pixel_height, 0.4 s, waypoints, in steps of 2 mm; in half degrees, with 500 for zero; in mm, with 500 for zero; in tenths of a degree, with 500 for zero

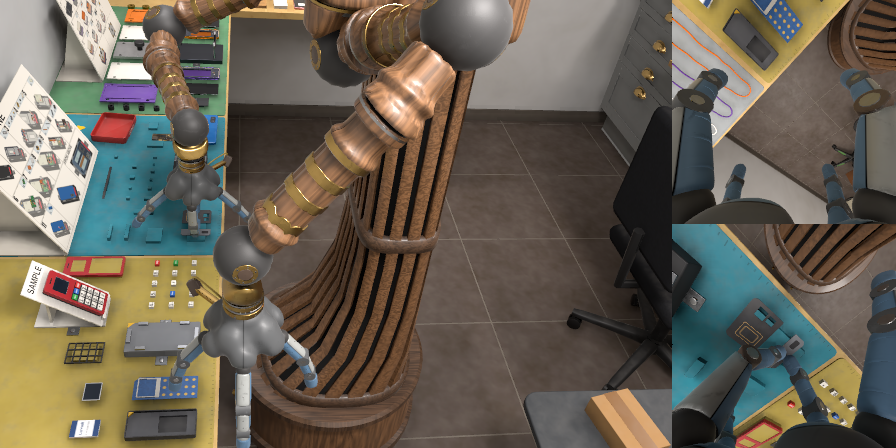R -248 1087 1246, 0 100 0, 10 0 -100, 2, tips 0 -9 179, 139 0 163, 0 12 180, -138 0 164. L -72 918 677, 0 100 0, -9 0 100, 195, tips 0 110 179, 110 0 179, 0 -110 179, -110 0 179. Base. Camera 1937, 6 64 76, 100 -9 0

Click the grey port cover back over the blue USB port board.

R194220434500500500498t500515490i488500508m500477485r512500508 L243380510500500500500 B500500500
